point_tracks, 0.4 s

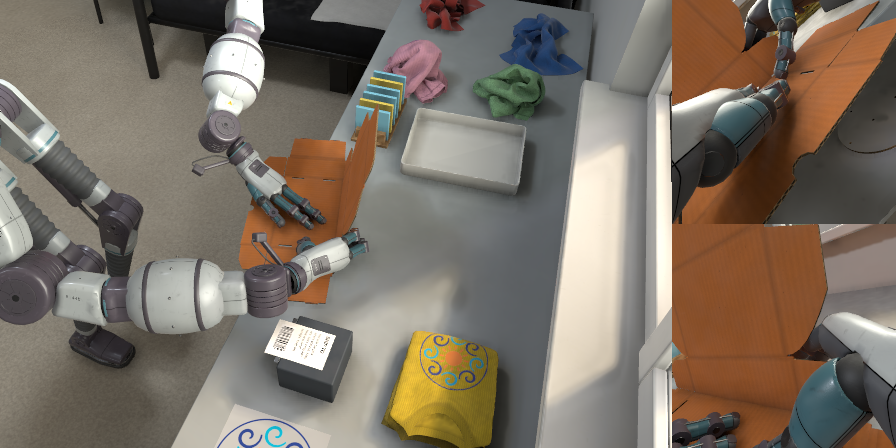R -13 38 1396, 5 -22 97, 98 -17 -9, 88, tips 29 5 153, 30 114 155, 6 113 154. L -138 -18 1537, 26 70 67, -78 -26 57, 35, tips 73 -128 92, 37 -177 119, 7 -189 126. Base. Camera 1830, 0 -66 -75
0: (325.7, 254.7, 1.279)
1: (305.5, 244.2, 1.401)
2: (352.9, 235.9, 1.391)
3: (0.029, 0.005, 0.153)
4: (0.030, 0.114, 0.155)
5: (0.006, 0.113, 0.154)
10: (262.5, 179.5, 1.457)
11: (270.9, 213.0, 1.552)
12: (287.2, 218.6, 1.521)
13: (0.073, -0.128, 0.092)
14: (0.037, -0.177, 0.119)
15: (0.007, -0.189, 0.126)
base: (0.000, 0.000, 0.000)

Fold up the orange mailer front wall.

0: (324.9, 256.2, 1.288)
1: (304.8, 246.0, 1.411)
2: (353.8, 237.2, 1.399)
3: (0.010, 0.000, 0.152)
10: (251.1, 171.8, 1.429)
11: (259.9, 205.6, 1.525)
12: (274.9, 210.5, 1.500)
14: (0.037, -0.173, 0.123)
15: (0.008, -0.179, 0.136)
